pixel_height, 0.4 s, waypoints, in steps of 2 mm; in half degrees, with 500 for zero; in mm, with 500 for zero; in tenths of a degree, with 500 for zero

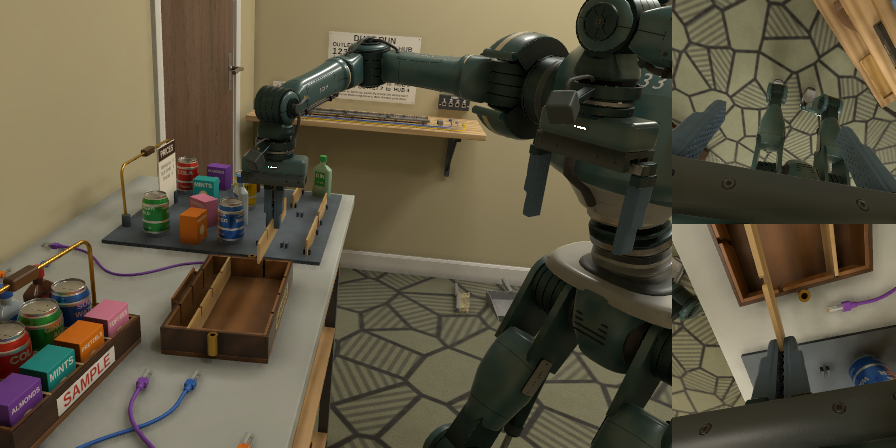R -89 381 1017, 0 100 0, -100 0 10, 3. L 276 211 614, 0 100 0, -50 0 87, 110. Base. Camera 1304, 2 35 94, 100 -6 0

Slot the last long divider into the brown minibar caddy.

R250263455499497501497 L574222546
